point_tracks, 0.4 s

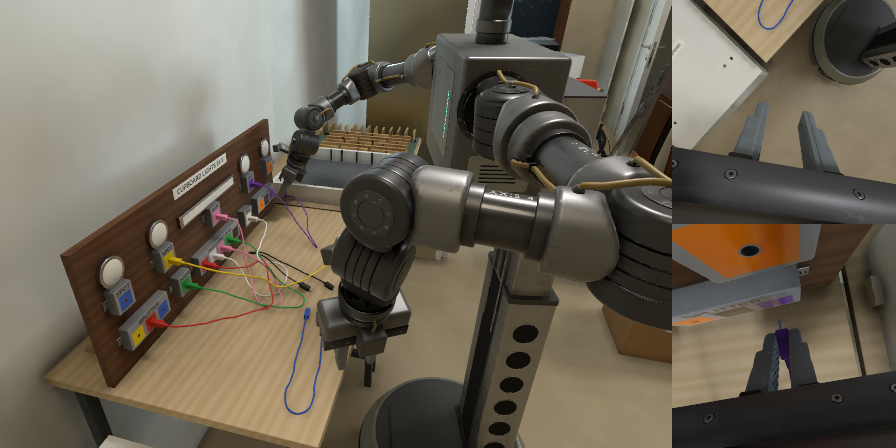R -186 -110 1542, -42 73 54, 27 -47 84, 12. L 27 188 629, -7 72 69, 96 -14 24, 32. Base. Camera 1572, 0 -87 -49
0: (294.2, 163.8, 1.477)
1: (279.8, 193.4, 1.528)
2: (283.2, 189.6, 1.555)
10: (363.7, 305.1, 0.547)
11: (371.4, 351.7, 0.636)
12: (336.7, 359.4, 0.623)
base: (0.000, 0.000, 0.000)

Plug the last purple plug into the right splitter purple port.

0: (293.4, 164.0, 1.479)
1: (279.6, 192.9, 1.535)
2: (281.8, 190.5, 1.552)
10: (364.4, 304.9, 0.547)
11: (372.1, 351.6, 0.636)
12: (337.4, 359.2, 0.623)
